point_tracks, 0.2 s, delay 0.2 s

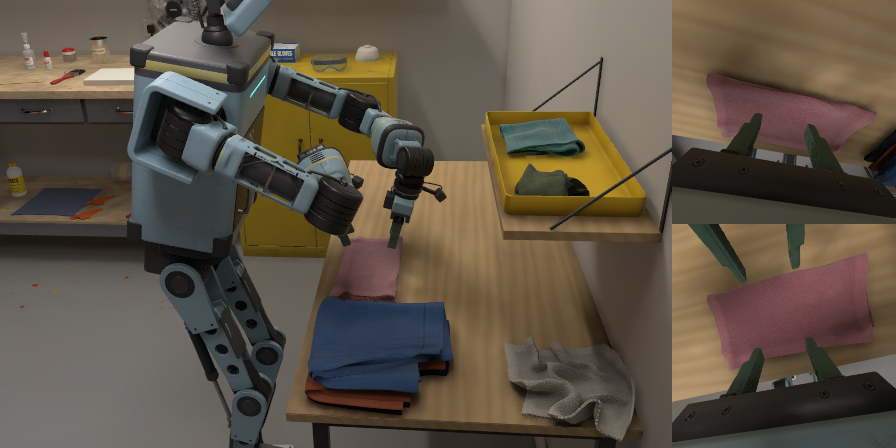R 29 27 1801, 38 85 37, -14 45 -88, 58. L 143 32 1783, -21 86 47, -15 45 -88, 60. Base. Camera 1717, -4 -89 -45
0: (328.2, 192.4, 1.757)
1: (348.5, 226.7, 1.836)
2: (344.4, 241.1, 1.767)
10: (404.6, 193.3, 1.726)
11: (391.3, 243.4, 1.748)
12: (393.6, 228.4, 1.818)
base: (0.000, 0.000, 0.000)

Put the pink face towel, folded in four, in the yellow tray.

0: (328.8, 202.9, 1.770)
1: (348.8, 236.5, 1.849)
2: (344.9, 251.2, 1.779)
10: (404.5, 204.3, 1.739)
11: (391.2, 253.8, 1.761)
12: (393.6, 238.6, 1.831)
